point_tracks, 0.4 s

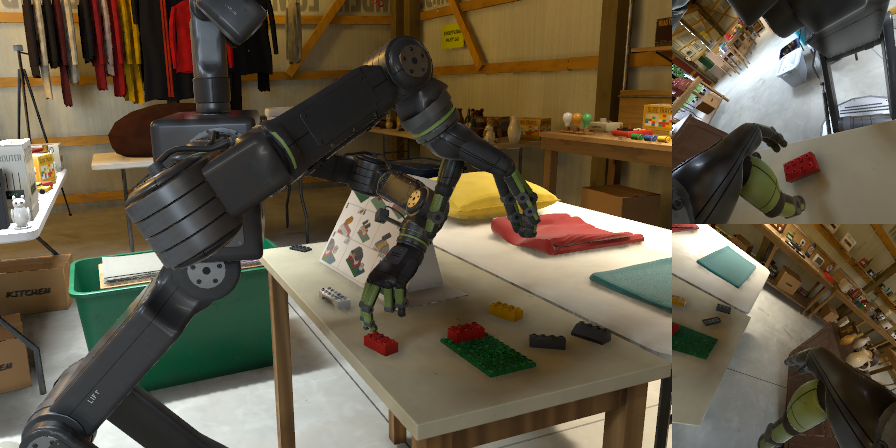R 178 4 764, 3 97 23, 99 -5 9, 96, tips 15 -12 123, 21 106 124, 4 106 125, -13 107 122, -28 104 102. L 94 175 1129, 2 97 22, 72 -17 67, 73, tips 15 -2 124, 23 -91 125, 7 -91 125, -10 -40 66, -21 -40 59. Base. Camera 496, -3 -97 -23
0: (477.7, 131.2, 0.736)
1: (430.2, 228.8, 0.759)
2: (519.2, 224.2, 0.769)
3: (0.015, -0.012, 0.123)
4: (0.021, 0.106, 0.124)
5: (0.004, 0.106, 0.125)
6: (-0.013, 0.107, 0.122)
7: (-0.028, 0.104, 0.102)
10: (384.7, 254.5, 1.102)
11: (401.1, 309.4, 1.160)
12: (368.1, 323.2, 1.098)
13: (0.015, -0.002, 0.124)
14: (0.023, -0.091, 0.125)
15: (0.007, -0.091, 0.125)
16: (-0.010, -0.040, 0.066)
17: (-0.021, -0.040, 0.059)
base: (0.000, 0.000, 0.000)

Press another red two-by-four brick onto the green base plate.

0: (477.8, 131.0, 0.736)
1: (430.3, 228.5, 0.759)
2: (519.2, 224.0, 0.769)
10: (380.6, 258.4, 1.103)
11: (399.4, 313.8, 1.157)
12: (361.6, 325.9, 1.104)
15: (0.007, -0.090, 0.125)
16: (-0.010, -0.041, 0.065)
